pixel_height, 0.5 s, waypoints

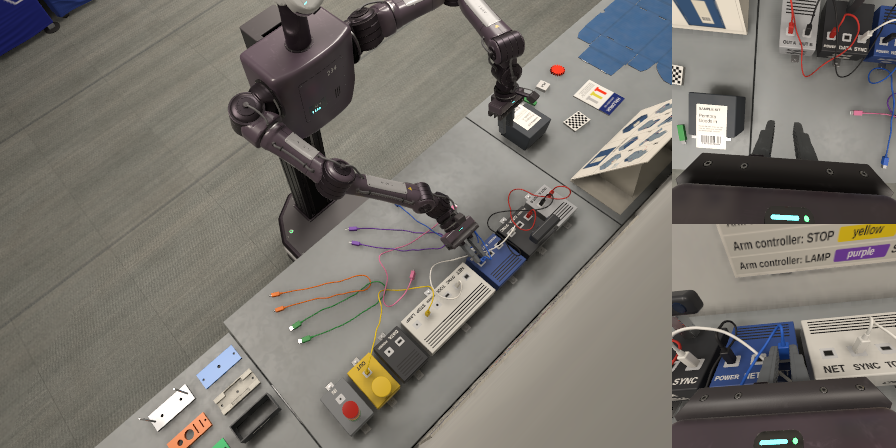R 305 1370 573, 60 42 -68, -75 0 -66, 15. L 418 1225 957, 17 97 -19, -75 0 -67, 26. Base. Camera 1438, -9 88 46, 99 10 0

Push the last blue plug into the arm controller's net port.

R478256065501500501514 L505125212500500500500 B500500500
